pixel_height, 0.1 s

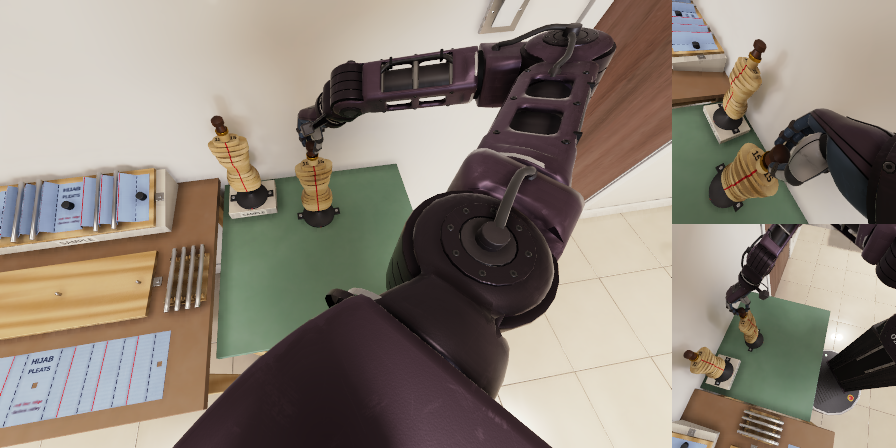R -55 442 449, -7 100 -5, -58 0 82, 20, tips 13 23 104, 20 55 105, 5 56 105, -9 35 48, -18 34 43. Base. Head -49 61. Camera 735, 0 87 49, 100 0 0

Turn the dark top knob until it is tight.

R311143294498556506485t501513497i499493498m500494498r500500500l500501500 B500500500 E501500
